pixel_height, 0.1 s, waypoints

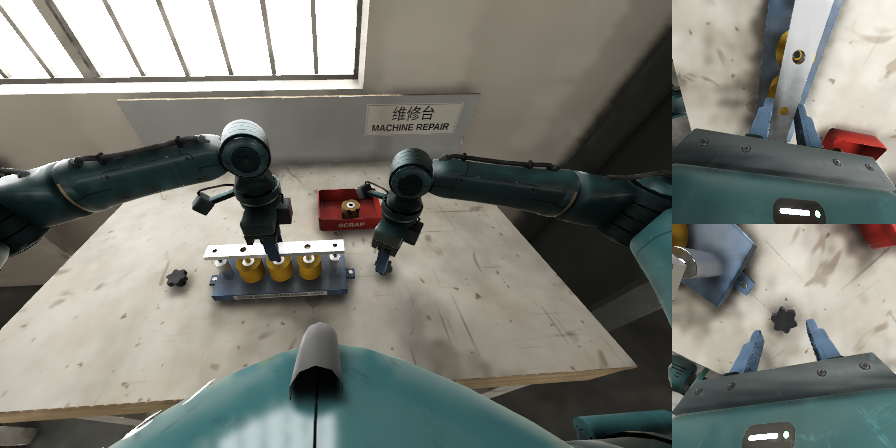R 113 396 301, -1 100 0, 53 1 85, 60. L -122 350 287, 0 100 -1, -6 1 100, 30. Base. Head -3 45. Camera 461, 0 70 71, 100 0 0

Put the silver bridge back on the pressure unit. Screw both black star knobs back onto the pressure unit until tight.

R386255065 L275250102500500500470 B500501500 E497500
